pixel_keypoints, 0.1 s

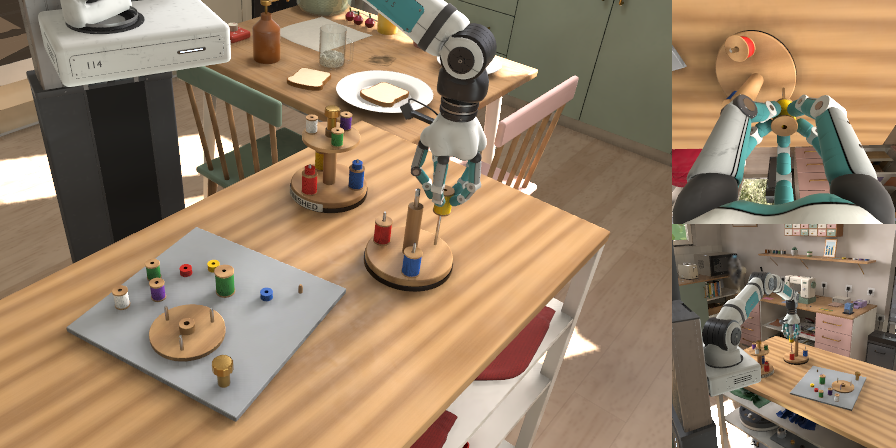R 186 -54 1139, -5 81 59, 99 11 -8, 26, tips 0 -20 146, 19 -6 146, 13 18 146, -13 17 147, -20 -7 146. Base. Camera 754, 5 -81 -59

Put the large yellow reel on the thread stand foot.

R616361502596452501615455502t500510494i487504493m490489492r510487492l515503492 B500500500
